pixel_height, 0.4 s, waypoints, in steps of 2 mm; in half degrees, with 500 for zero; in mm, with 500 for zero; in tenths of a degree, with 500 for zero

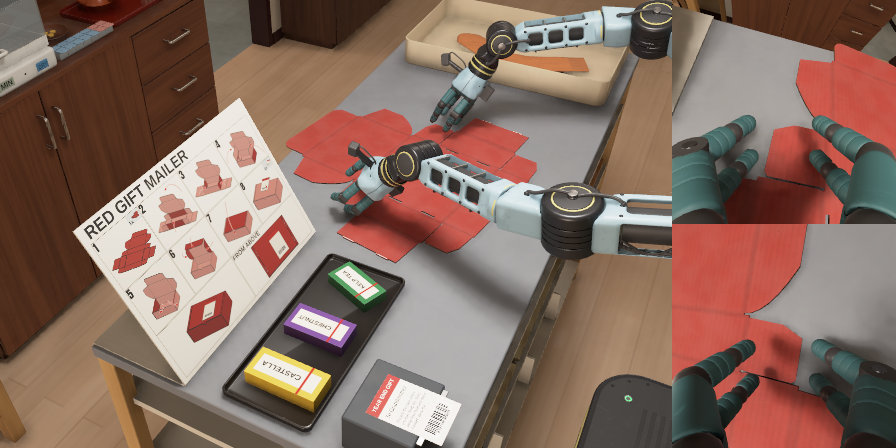R 247 890 1442, -47 88 -2, 46 26 85, 50, tips 19 -33 131, 19 33 131, -19 33 131, -19 -33 131. L 18 885 1165, -55 67 50, 45 -26 85, 50, tips 19 33 131, 19 -33 131, -19 -33 131, -19 33 131. Base. Camera 1764, -1 64 77, 100 1 0

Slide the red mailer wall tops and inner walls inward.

R445120434500500500501t500500500i500500500m500500500r500500500 L349191436t500500500i500500500m500500500r500500500 B500500500
